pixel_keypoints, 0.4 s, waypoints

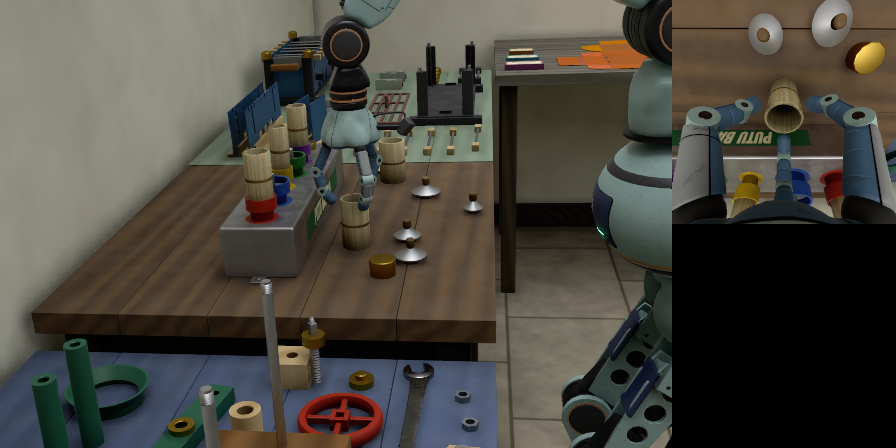R 30 -46 1435, 6 93 35, -63 31 -71, 57, tips 0 -37 146, 32 18 146, -32 18 146. Base. Camera 1352, -6 -93 -35

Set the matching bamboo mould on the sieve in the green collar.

R514364504532458505501480502t500499500i501501500m499501500
